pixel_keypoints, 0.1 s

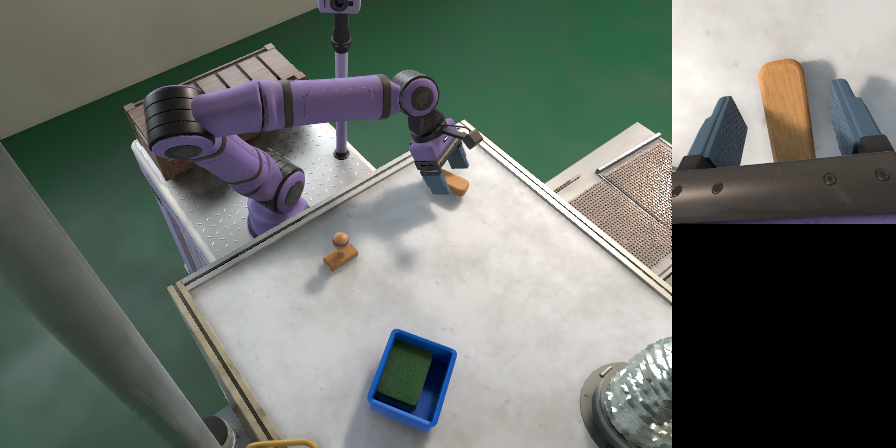R 225 -97 1072, 45 74 50, -56 67 -49, 71. Camera 856, -1 -58 -81

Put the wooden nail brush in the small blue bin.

R589351500617414491605438510
